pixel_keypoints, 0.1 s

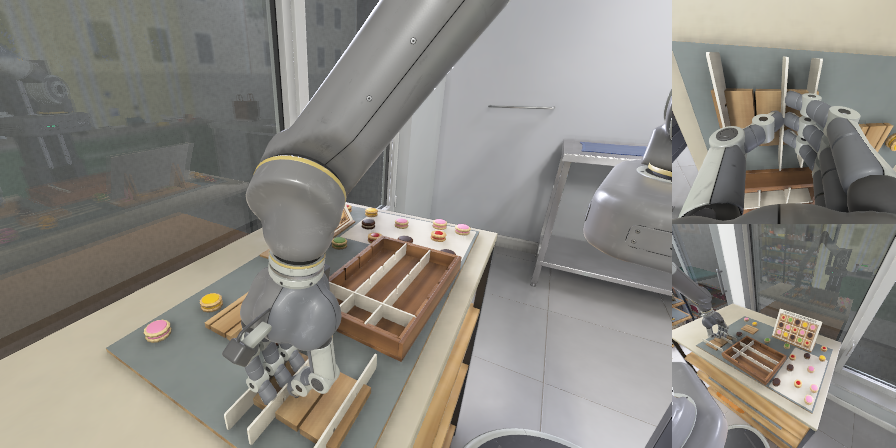R -62 207 439, -11 88 47, -85 -33 42, 0, tips 0 -12 175, 30 9 178, 0 9 178, -30 8 178. Base. Camera 414, -1 -91 -41

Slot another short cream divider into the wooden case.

R456606481459716483446705482t500519491i500490495m500490496r500488495 B500500500
